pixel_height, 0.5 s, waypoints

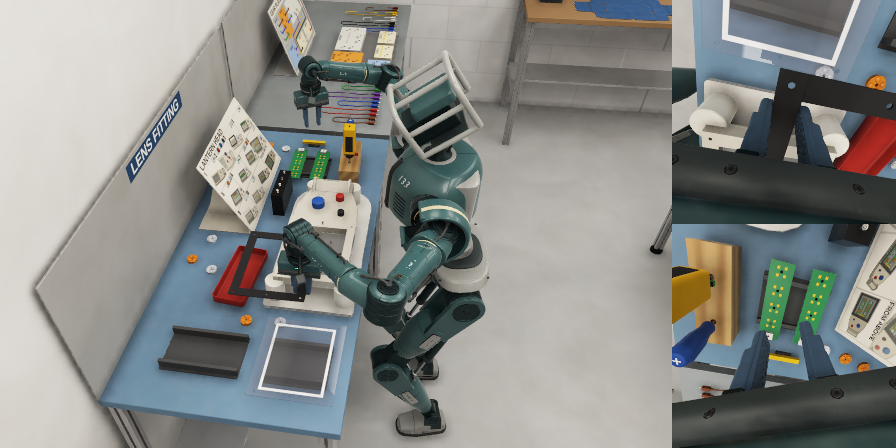R -105 1133 1743, 0 100 0, -96 0 -29, 32. L -116 1209 1049, -1 100 1, -99 -1 16, 24. Base. Camera 1364, -1 68 73, 100 2 0

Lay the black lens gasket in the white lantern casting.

R312121231 L333264154500500499476 B500500500
